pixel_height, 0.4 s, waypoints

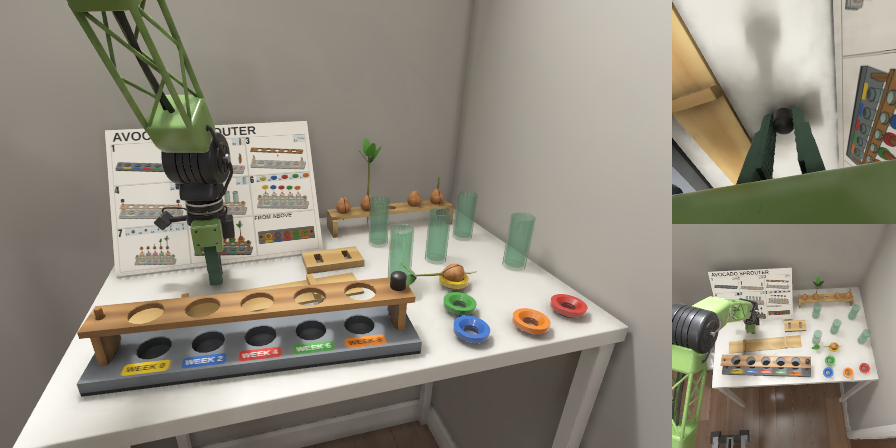R -235 399 646, 0 100 0, -25 0 97, 22. Base. Camera 402, 0 40 92, 100 1 0

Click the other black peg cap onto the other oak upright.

R163279073500495500489 B500500500
